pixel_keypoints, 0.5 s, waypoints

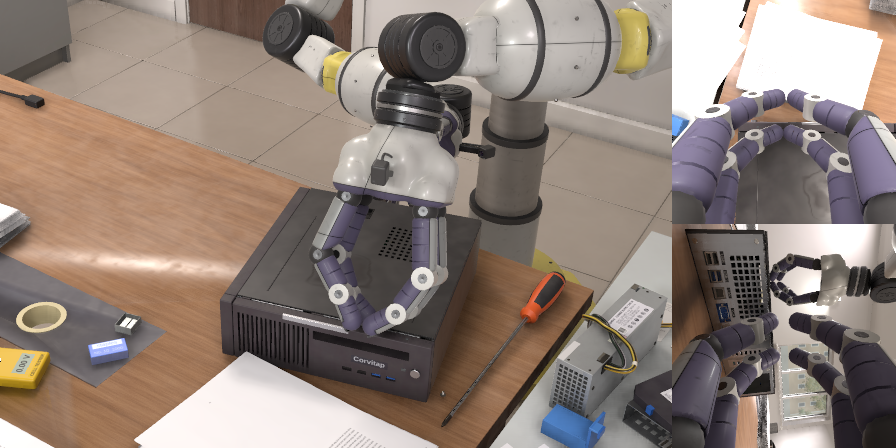R 99 -64 1595, -32 42 -85, 6 -89 -45, 14, tips 30 -20 234, 29 20 234, -29 20 234, -29 -19 235. L 44 114 1287, -18 98 8, -95 -19 26, 1, tips 30 16 232, 29 -11 233, -29 -13 232, -29 12 232. Camera 930, 2 -84 -55

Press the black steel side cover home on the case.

R581399500560457501563424499t500500500i500500500m500500500r500500500 L545491497522630497535633497t500476489i500533482m500533482r500468482
